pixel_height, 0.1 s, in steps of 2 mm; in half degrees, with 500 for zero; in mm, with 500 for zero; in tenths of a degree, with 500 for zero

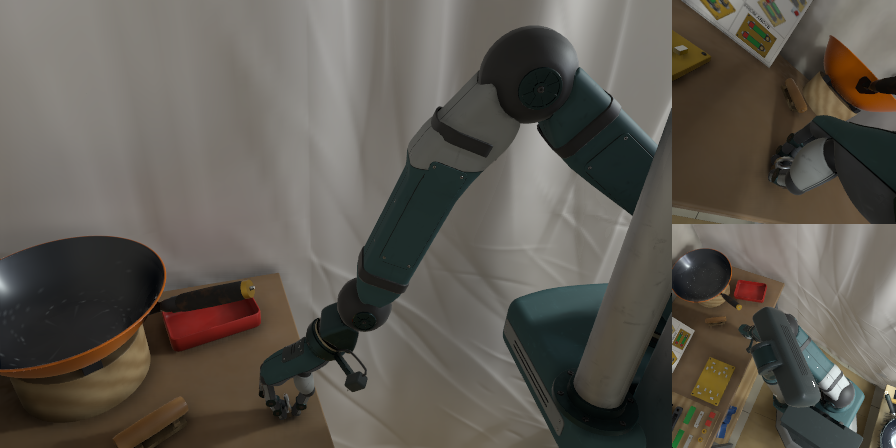R -72 672 539, 0 100 0, -100 0 5, 5, tips 15 35 124, 24 54 126, 6 55 125. Base. Camera 1468, 0 52 85, 100 -1 0

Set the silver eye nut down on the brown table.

R287408397500500500495t501509497i499495498m501497499 B500500500
